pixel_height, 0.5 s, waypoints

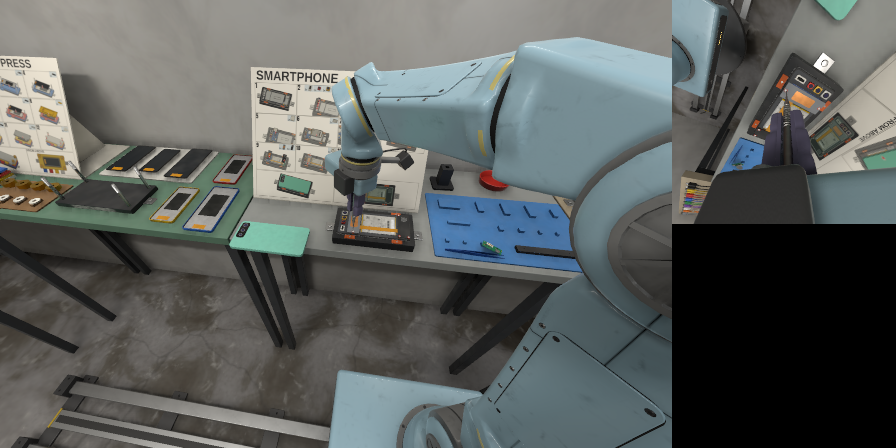R 39 329 361, -1 100 0, -58 0 81, 7. Base. Head 8 46. Camera 427, 0 72 70, 100 0 0

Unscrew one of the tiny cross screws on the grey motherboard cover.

R356204104500444499493 B500499500
